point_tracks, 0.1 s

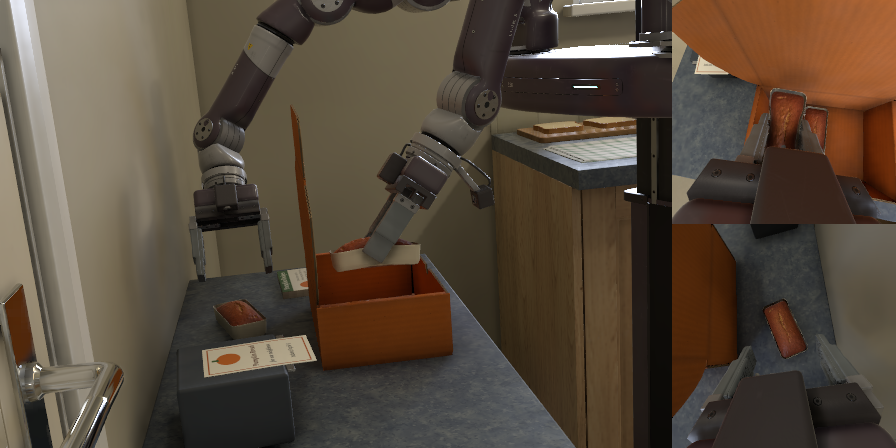R -148 63 1203, 16 90 -41, -98 12 -12, 87. L 48 30 1038, -54 84 -1, -7 -4 100, 41. Base. Camera 398, -9 -97 -23
0: (224.8, 193.7, 1.253)
1: (269.9, 261.4, 1.210)
2: (196.9, 270.7, 1.197)
10: (424.2, 166.9, 1.039)
11: (370.3, 245.4, 1.068)
12: (376.1, 248.6, 1.007)
base: (0.000, 0.000, 0.000)

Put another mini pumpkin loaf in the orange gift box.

0: (225.4, 193.3, 1.251)
1: (270.5, 261.1, 1.208)
2: (197.5, 270.4, 1.195)
10: (424.6, 166.8, 1.038)
11: (370.7, 245.4, 1.067)
12: (376.5, 248.6, 1.007)
